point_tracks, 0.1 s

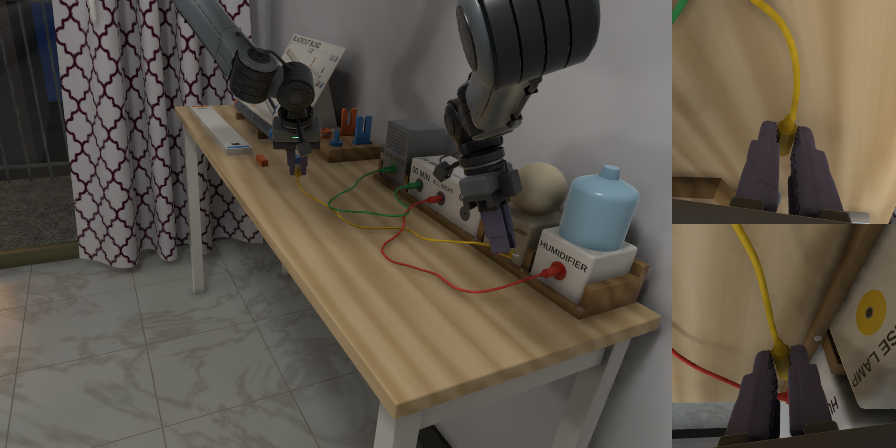R 270 31 795, 29 94 17, 66 -32 68, 13. L -83 -124 1069, -3 63 78, -100 1 -5, 14. Base. Camera 415, 7 -90 -43
0: (484.4, 171.0, 0.775)
1: (497.6, 245.9, 0.783)
2: (506.3, 238.8, 0.806)
10: (295.3, 123.0, 0.976)
11: (289.2, 166.2, 1.069)
12: (304.6, 166.2, 1.070)
base: (0.000, 0.000, 0.000)

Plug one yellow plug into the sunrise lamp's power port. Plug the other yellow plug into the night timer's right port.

0: (483.2, 169.2, 0.766)
1: (499.4, 242.5, 0.784)
2: (503.2, 237.7, 0.799)
10: (275.6, 124.3, 0.940)
11: (275.4, 169.1, 1.033)
12: (284.9, 169.6, 1.032)
